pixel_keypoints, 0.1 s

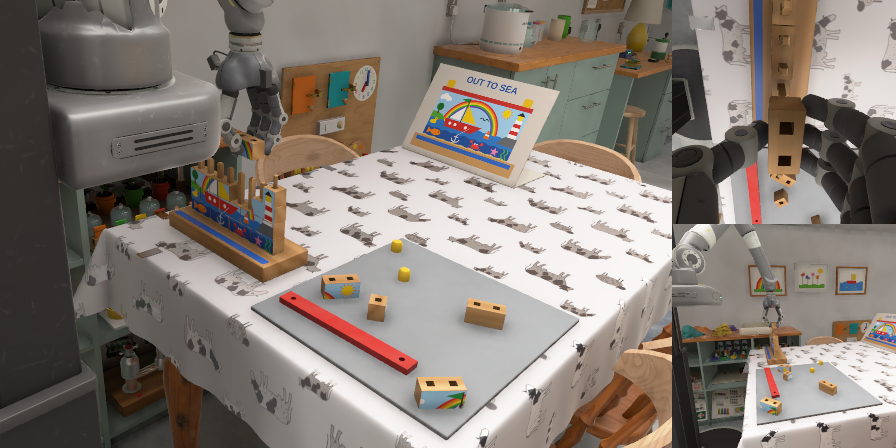R -172 -158 1176, -5 89 46, 69 -30 66, 24, tips 0 -24 175, 30 24 177, 0 24 178, -30 24 178. Base. Camera 612, 8 -90 -43

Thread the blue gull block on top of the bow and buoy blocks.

R410293504405386508417382500t500516494i500491497m500491497r500491497 B500500500
